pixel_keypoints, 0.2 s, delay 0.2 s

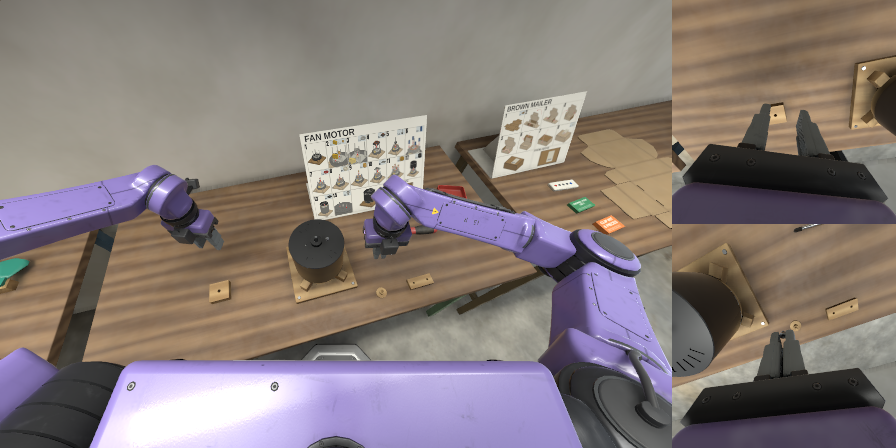R 111 71 598, 0 54 84, 100 -6 3, 7. L -331 49 618, 0 54 84, 99 9 -6, 38. Base. Head 0 57. Camera 719, 0 -54 -84

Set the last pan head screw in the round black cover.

R508479426503521444509525435 L349488499385528500363525499 B500500500 E500499
